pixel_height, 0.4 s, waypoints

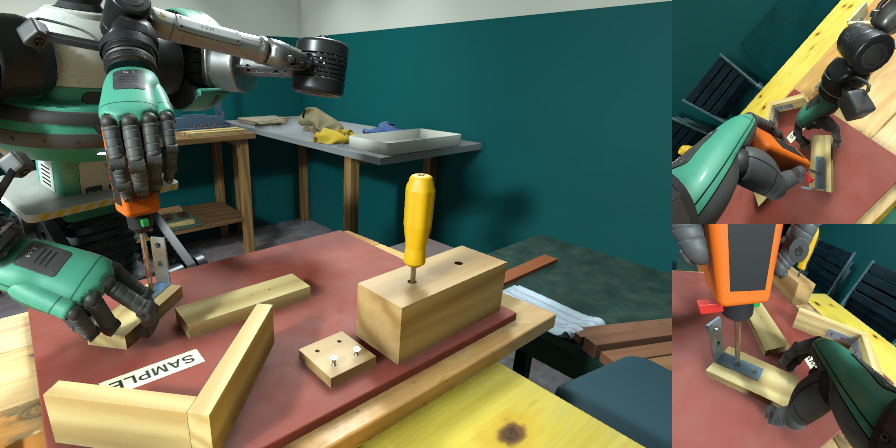R -255 280 447, 14 93 35, 98 -9 -15, 58, tips 15 10 124, 24 83 126, 7 83 125, -10 40 66, -22 39 59. L -247 131 516, -1 100 1, -37 -1 93, 33, tips 27 -25 123, 19 -76 125, 3 -71 125, -12 -67 121, -28 -71 109. Base. Camera 312, 0 33 94, 100 0 0

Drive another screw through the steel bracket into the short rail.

R117322032500500500499t500500500i500500500m500500500r500500500l500500500 L133195166502501500485t495459480i502523494m501512496r500500500l500500500 B500500500
